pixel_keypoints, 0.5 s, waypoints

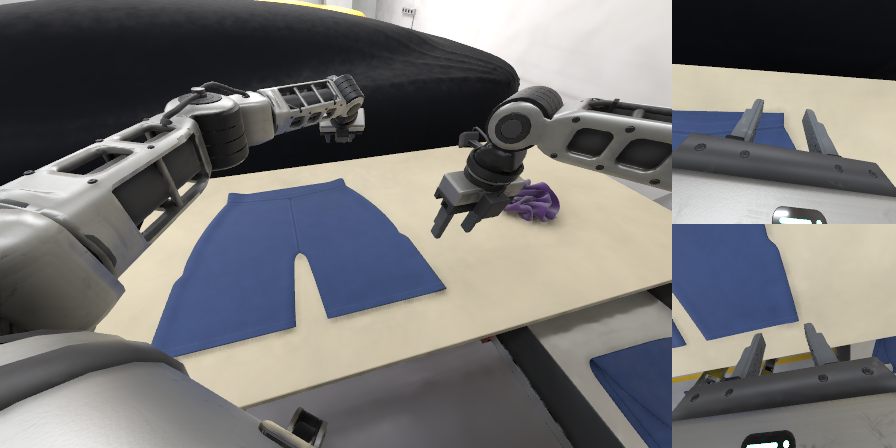R 220 7 444, -2 64 77, 97 -17 17, 54. L 9 -254 695, -5 4 100, 100 -5 5, 54. Base. Head 23 46. Camera 693, 0 -70 -72

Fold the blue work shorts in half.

R616516734580568692610558687 L504409651512424626491425627 B500500500 E500500
